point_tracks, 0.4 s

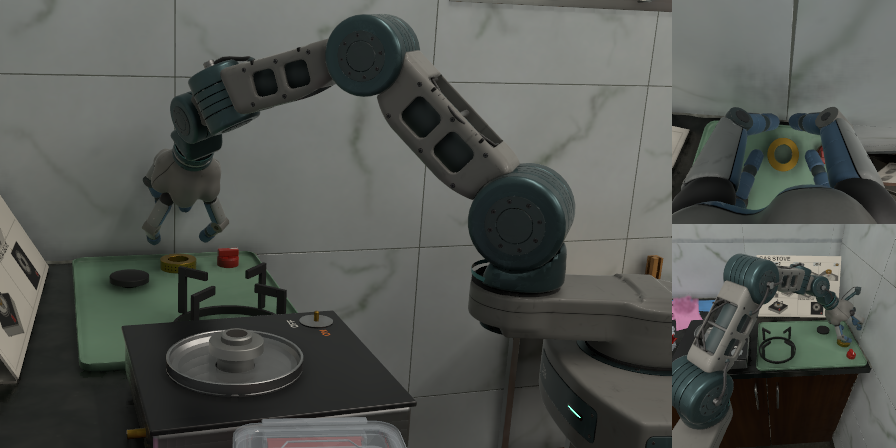R -259 -18 1430, -29 52 80, 82 57 -8, 61, tips 0 -22 158, 23 0 158, 0 58 157, -57 0 157. Base. Camera 453, 5 -97 -26
0: (187.0, 170.1, 1.334)
1: (155.8, 198.0, 1.433)
2: (195.9, 226.3, 1.427)
3: (0.000, -0.022, 0.158)
4: (0.023, 0.000, 0.158)
5: (0.000, 0.058, 0.157)
6: (-0.057, 0.000, 0.157)
base: (0.000, 0.000, 0.000)

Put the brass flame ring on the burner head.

0: (186.3, 192.9, 1.343)
1: (155.3, 219.0, 1.442)
2: (195.2, 247.3, 1.436)
3: (0.000, -0.023, 0.158)
4: (0.022, 0.000, 0.158)
5: (0.000, 0.058, 0.158)
6: (-0.057, 0.000, 0.158)
